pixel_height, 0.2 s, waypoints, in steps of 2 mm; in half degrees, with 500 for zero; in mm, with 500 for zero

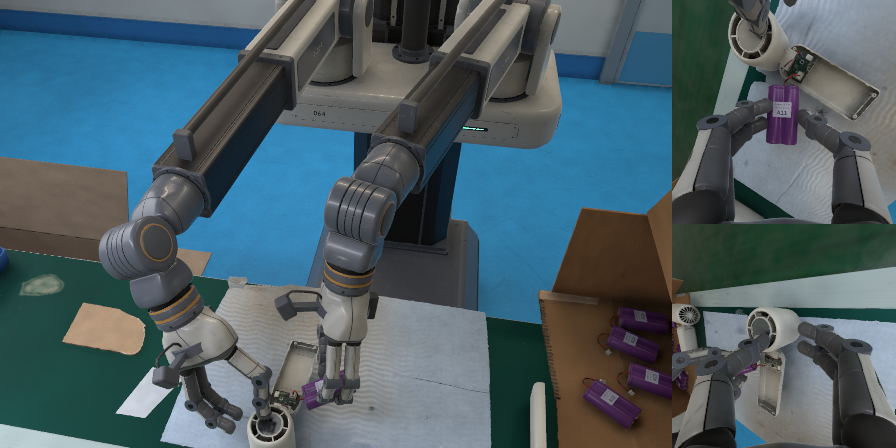R -118 684 387, 44 82 -36, -87 49 7, 30, tips 0 -25 145, 12 23 147, -12 23 147. L -14 682 429, -16 94 -30, -21 27 94, 28, tips 0 22 145, 12 -21 146, -12 -25 146. Camera 1503, 0 68 73, 100 1 0

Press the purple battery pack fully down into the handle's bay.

R244412408500500500499t500501500i500500500m500500500 L326374411501486505485t500488496i500505499m500514495
